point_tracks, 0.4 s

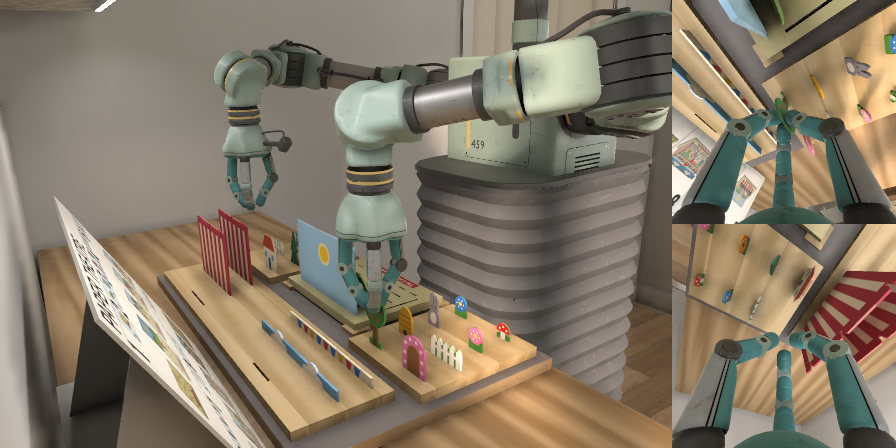R -166 -46 1065, 4 96 29, -86 18 -47, 15, tips 0 -15 146, 13 8 147, -13 8 147. L 50 100 725, 4 96 29, 86 -18 47, 6, tips 0 10 147, 9 -6 148, -10 -6 147. Base. Camera 408, -4 -96 -28
0: (245.4, 138.9, 1.030)
1: (259.1, 198.4, 1.073)
2: (242.6, 201.2, 1.056)
3: (0.000, -0.015, 0.146)
4: (0.013, 0.008, 0.147)
5: (-0.013, 0.008, 0.147)
10: (369.8, 211.2, 0.690)
11: (380.1, 294.8, 0.731)
12: (364.1, 299.5, 0.719)
13: (0.000, 0.010, 0.147)
14: (0.009, -0.006, 0.148)
15: (-0.010, -0.006, 0.147)
base: (0.000, 0.000, 0.000)

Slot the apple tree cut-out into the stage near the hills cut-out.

0: (245.4, 139.1, 1.030)
1: (259.1, 198.6, 1.073)
2: (242.6, 201.4, 1.056)
3: (0.000, -0.016, 0.146)
5: (-0.013, 0.007, 0.146)
10: (369.0, 201.2, 0.687)
11: (378.3, 286.0, 0.727)
12: (364.4, 290.0, 0.716)
13: (0.000, 0.012, 0.146)
14: (0.008, -0.004, 0.147)
15: (-0.006, -0.003, 0.147)
